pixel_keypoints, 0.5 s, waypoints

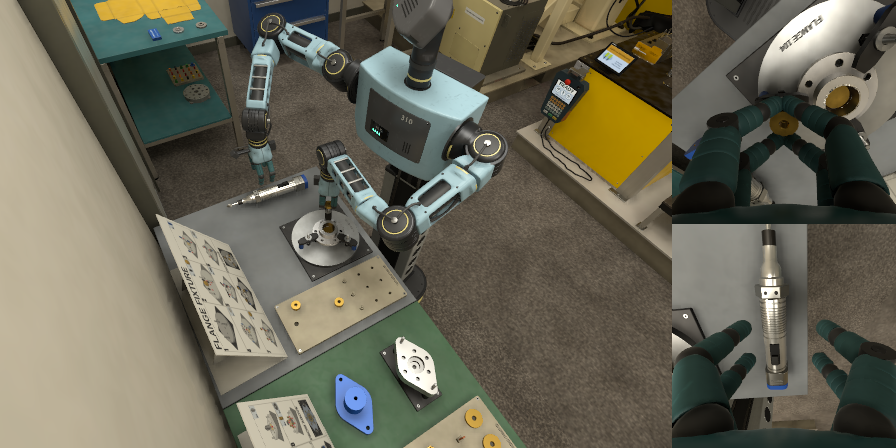R -247 -174 1323, -5 59 81, -43 -74 51, 59, tips 19 -38 131, 19 38 131, -19 37 131, -19 -38 131. L -24 -65 1275, -5 59 80, -9 80 -60, 0, tips 20 4 130, 19 -8 130, -19 -3 129, -19 3 129. Base. Camera 1079, 5 -59 -81

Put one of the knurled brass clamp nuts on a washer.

R422382500431436498422409502t500500499i500501500m500501500r500499500 L493432504491472504492465504t499491495i500515493m500511494r500489494 B500500500
